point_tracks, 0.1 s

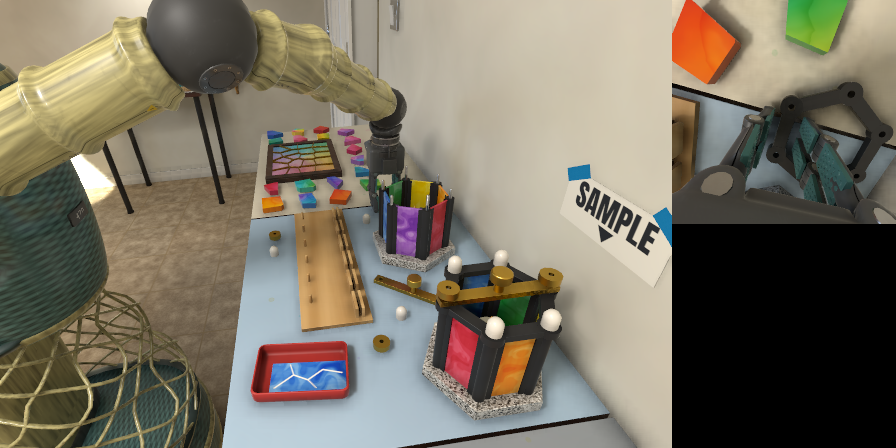R 121 -58 944, 5 85 53, 99 -10 8, 36. Camera 480, -5 -84 -53
0: (384.1, 154.8, 0.881)
1: (372.2, 201.0, 0.942)
2: (394.1, 198.8, 0.947)

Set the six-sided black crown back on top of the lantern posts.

0: (383.8, 154.5, 0.881)
1: (377.8, 200.3, 0.943)
2: (388.7, 199.1, 0.945)
